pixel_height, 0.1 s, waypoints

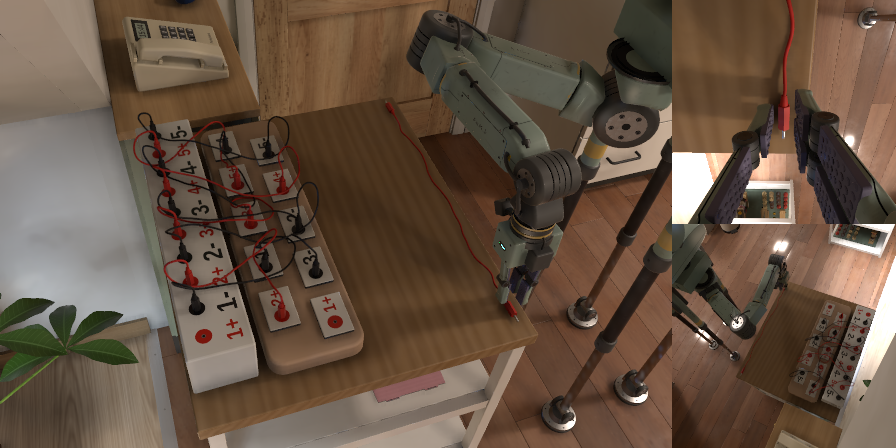R 322 880 643, 2 100 -7, 95 0 32, 18. Base. Camera 920, 3 75 66, 100 -4 0

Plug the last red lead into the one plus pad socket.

R507295020499501500500 B500500500
